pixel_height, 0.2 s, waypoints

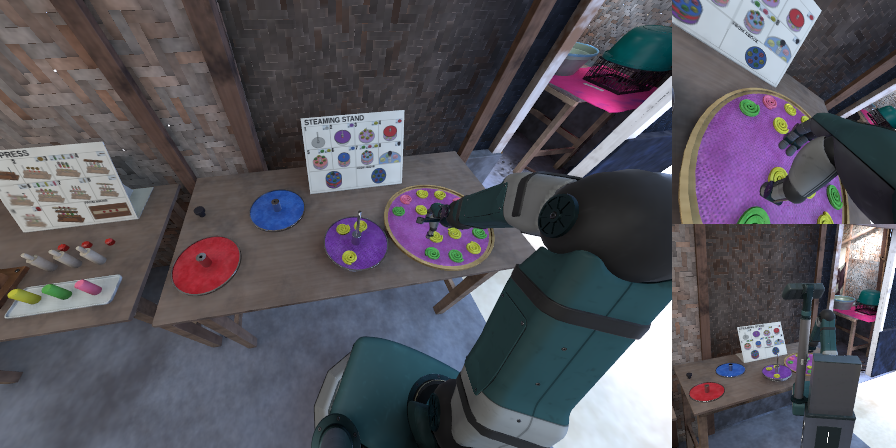R 326 631 465, 0 100 0, 26 0 96, 54, tips 16 13 125, 22 81 126, 4 81 126. Base. Head 24 53. Camera 709, 0 80 60, 100 0 0

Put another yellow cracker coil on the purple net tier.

R438227064500507500500t500500500i500500500m500499500 B500500500
